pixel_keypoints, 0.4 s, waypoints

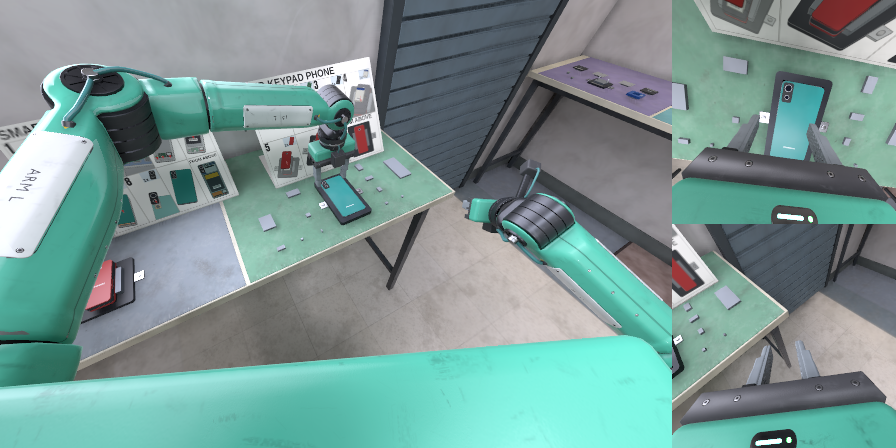R 351 -46 605, 9 -20 98, 99 8 -7, 34. L -15 -134 691, -4 56 83, 88 -37 29, 70. Base. Camera 1388, 0 -61 -79

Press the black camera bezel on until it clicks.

R666482500627470501649472501 L508364354519416379489432375 B499500500
